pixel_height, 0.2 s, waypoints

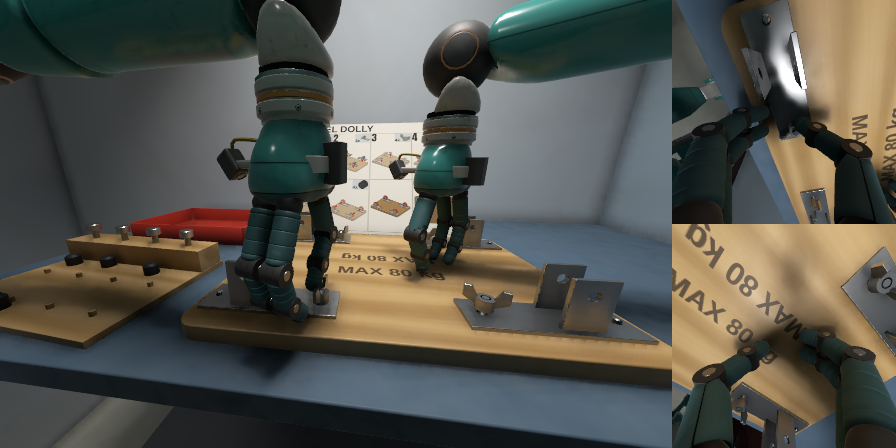R 135 122 292, 0 100 1, 77 -1 63, 33, tips 0 -25 145, 12 25 147, -12 25 147. L -32 115 195, 0 100 1, 42 -1 91, 27, tips 0 20 144, 12 -24 146, -12 -24 146. Base. Camera 157, 0 25 97, 100 0 0

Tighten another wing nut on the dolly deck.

R432262025500499500507t500496502i500499499m500505502 L306287041500503500510t500510502i500500500m500500500 B500500500
